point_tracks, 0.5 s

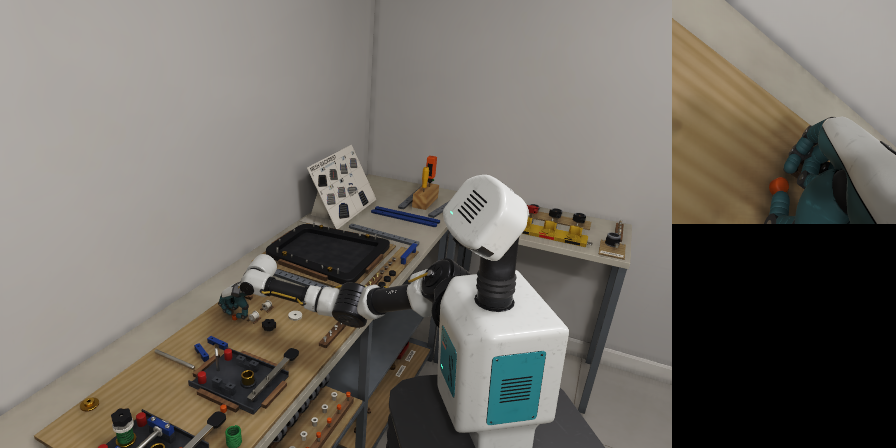R -321 293 1633, -2 91 42, -88 -22 43, 10, tips 17 29 106, 18 65 108, 6 44 74, -10 40 66, -22 39 60. Base. Camera 1773, 2 -91 -42
0: (231.3, 283.0, 1.583)
1: (237.4, 317.1, 1.626)
2: (229.9, 314.3, 1.639)
3: (0.017, 0.029, 0.106)
4: (0.018, 0.065, 0.108)
5: (0.006, 0.044, 0.074)
6: (-0.010, 0.040, 0.066)
7: (-0.022, 0.039, 0.060)
base: (0.000, 0.000, 0.000)

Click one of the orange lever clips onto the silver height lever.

0: (231.4, 285.1, 1.586)
1: (236.5, 318.7, 1.631)
2: (231.0, 316.7, 1.640)
3: (0.017, 0.033, 0.106)
4: (0.018, 0.057, 0.108)
7: (-0.021, 0.039, 0.059)
